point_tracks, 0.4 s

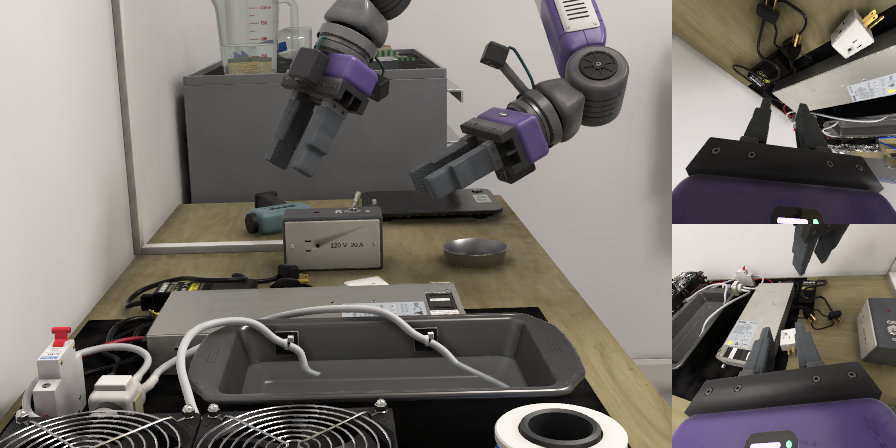R 104 -47 983, -85 49 -17, -31 -22 93, 32. L -48 -72 994, -42 90 -9, 67 23 -71, 36. Camera 1085, -3 -97 -24
0: (519.6, 128.4, 1.004)
1: (439.8, 184.5, 0.959)
2: (420.4, 176.4, 1.007)
10: (336.9, 61.7, 1.005)
11: (308.1, 162.8, 0.974)
12: (276.0, 153.5, 1.014)

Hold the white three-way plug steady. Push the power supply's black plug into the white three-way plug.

0: (518.6, 166.8, 1.015)
1: (439.7, 224.1, 0.970)
2: (420.5, 214.2, 1.018)
10: (338.4, 101.4, 1.015)
11: (309.9, 202.7, 0.984)
12: (278.1, 192.0, 1.024)
